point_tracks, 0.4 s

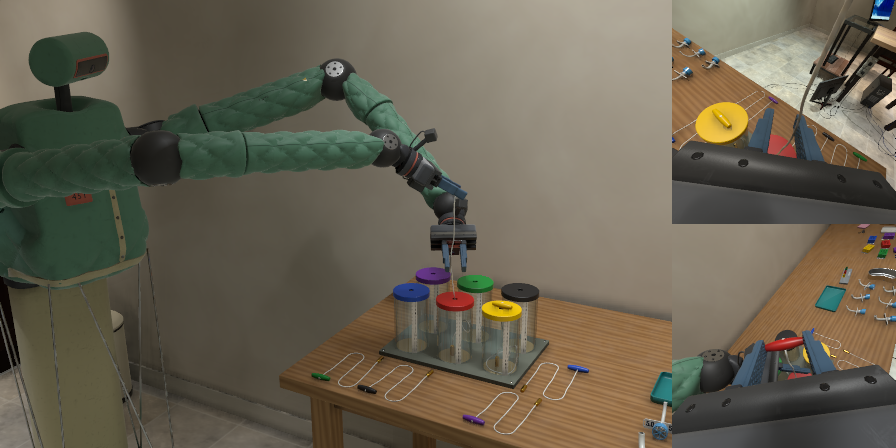R 285 -78 1803, 86 45 24, 10 31 -95, 49. L 286 101 1843, -5 70 -72, -100 1 8, 28. Camera 922, -4 -95 -31
0: (413.9, 165.5, 1.774)
1: (453.1, 185.8, 1.835)
2: (460.5, 193.6, 1.770)
10: (451.6, 229.8, 1.929)
11: (444.4, 265.1, 1.845)
12: (464.6, 264.9, 1.841)

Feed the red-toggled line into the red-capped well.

0: (414.7, 165.8, 1.775)
1: (454.3, 186.7, 1.831)
2: (460.6, 193.4, 1.775)
10: (452.2, 230.3, 1.930)
11: (445.0, 265.5, 1.846)
12: (465.2, 265.4, 1.842)
